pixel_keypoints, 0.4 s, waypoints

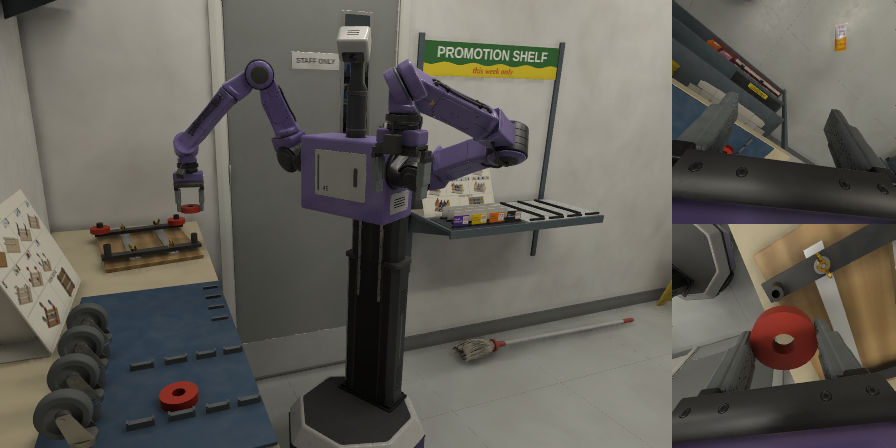R -497 -57 1597, -2 96 28, -97 5 -23, 64. L 130 -71 963, -2 96 27, 79 18 -59, 94. Base. Camera 550, 2 -96 -27

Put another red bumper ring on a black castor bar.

R355441513368490512346492513 L565359500 B500500500
